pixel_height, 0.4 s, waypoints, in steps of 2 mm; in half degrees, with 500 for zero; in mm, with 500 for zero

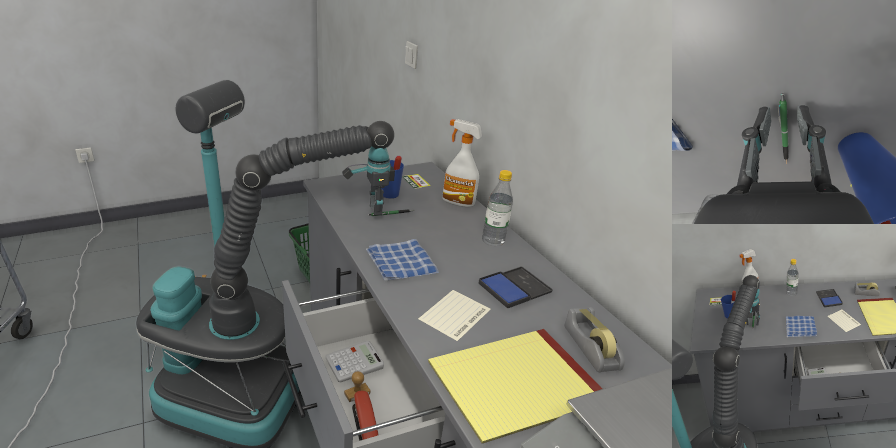R 126 784 1393, -1 100 0, -20 0 98, 35. Camera 1675, 0 52 85, 100 0 0

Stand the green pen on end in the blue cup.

R375210437500500500465
